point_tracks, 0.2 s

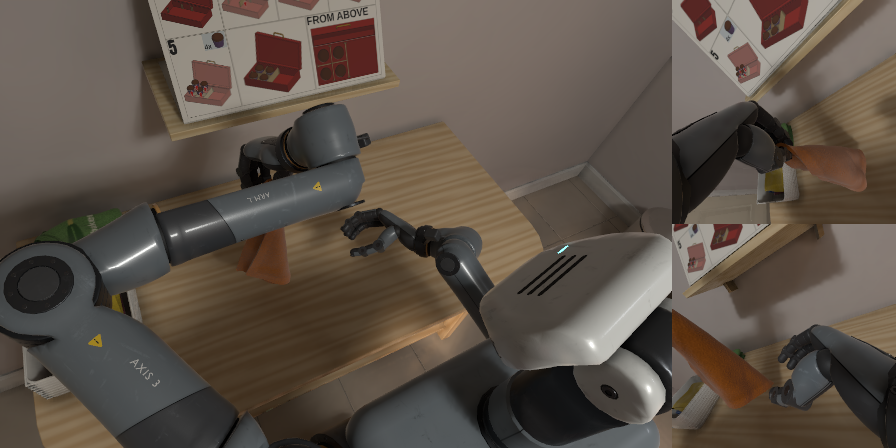R 36 34 944, -90 41 15, -27 -79 55, 39, tips 16 19 124, 26 75 124, 6 75 125, -15 75 121. L -117 -60 765, -25 67 70, 66 65 -38, 0, tips 16 -43 122, 24 -57 124, 6 -55 124, -13 -51 121. Base. Camera 1757, 10 -58 -81
0: (404.4, 215.8, 0.925)
1: (355.9, 250.7, 0.927)
2: (347.9, 227.9, 0.960)
3: (0.016, 0.019, 0.124)
4: (0.026, 0.075, 0.124)
5: (0.006, 0.075, 0.125)
6: (-0.015, 0.075, 0.121)
10: (277.5, 131.0, 0.680)
11: (269.8, 191.6, 0.761)
12: (262.7, 184.4, 0.768)
13: (0.016, -0.043, 0.122)
14: (0.024, -0.057, 0.124)
15: (0.006, -0.055, 0.124)
16: (-0.013, -0.051, 0.121)
base: (0.000, 0.000, 0.000)

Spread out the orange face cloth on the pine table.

0: (404.4, 215.8, 0.925)
1: (355.9, 250.8, 0.927)
2: (347.9, 227.9, 0.960)
3: (0.016, 0.020, 0.124)
10: (277.5, 131.0, 0.680)
11: (269.8, 191.6, 0.761)
12: (262.7, 184.3, 0.768)
13: (0.021, -0.074, 0.105)
14: (0.023, -0.038, 0.116)
15: (0.006, -0.045, 0.119)
